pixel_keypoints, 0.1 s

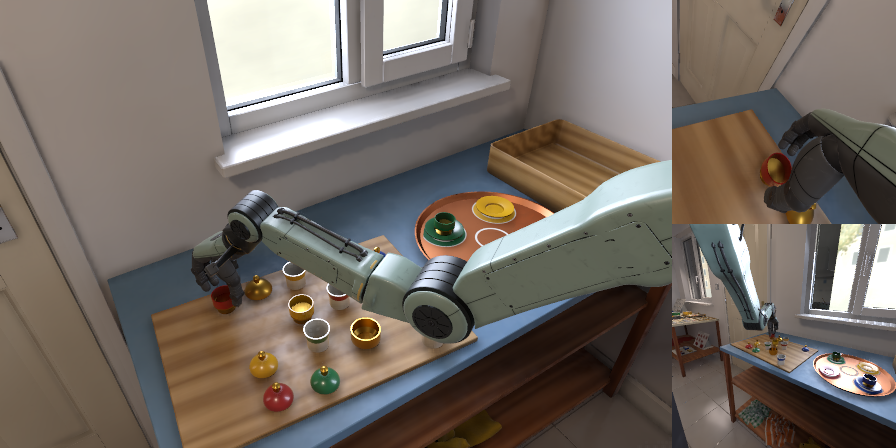R -235 137 1027, 4 80 60, -77 -36 53, 65, tips 20 14 149, 31 98 150, 8 98 150, -13 48 80. Base. Camera 1543, -4 -80 -60

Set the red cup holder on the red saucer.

R376539509400616510376592507t500502500i500498500m500498500r500501500 B500500500
